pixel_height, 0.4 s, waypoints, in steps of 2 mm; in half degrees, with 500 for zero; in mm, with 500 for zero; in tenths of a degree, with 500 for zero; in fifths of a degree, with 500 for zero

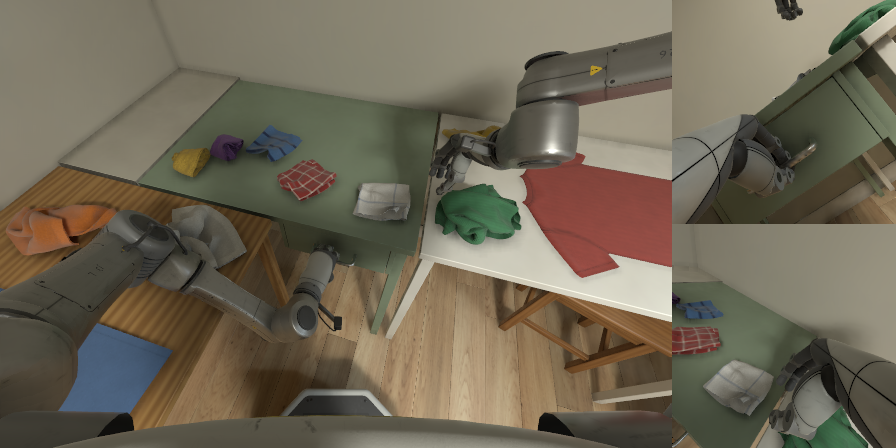R 220 441 442, -26 97 2, 8 0 100, 34, tips 14 25 134, 25 76 135, 7 76 135, -11 76 131. L -10 714 397, 18 79 59, -23 61 -76, 0, tips 18 -48 133, 24 -58 135, 6 -54 134, -12 -60 131. Base. Head 0 53. Camera 1394, 0 80 59, 100 0 0

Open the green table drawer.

R438179476500500499501t500500500i500501500m500500501r500499500 L332262340500501500501t504468483i496523489m499508495r500505498 B500500500 E500500
